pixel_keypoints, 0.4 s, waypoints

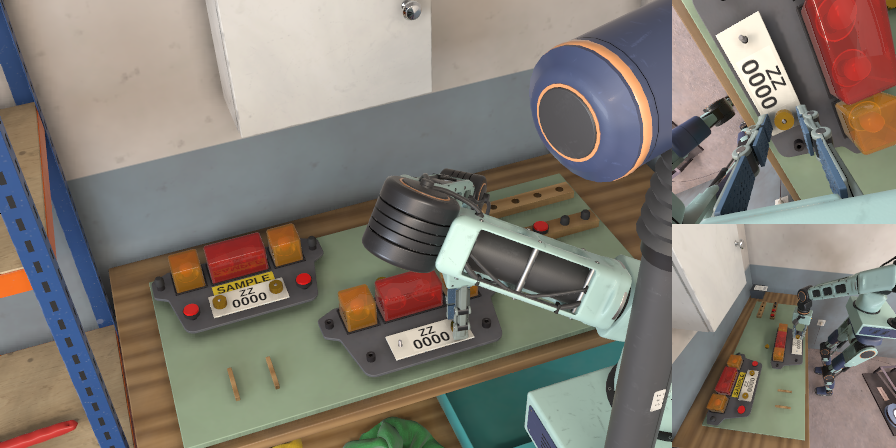R 210 164 1513, 7 75 65, -12 -64 76, 37. Base. Camera 1187, -8 -76 -64

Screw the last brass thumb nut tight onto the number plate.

R617531483625623485608593483
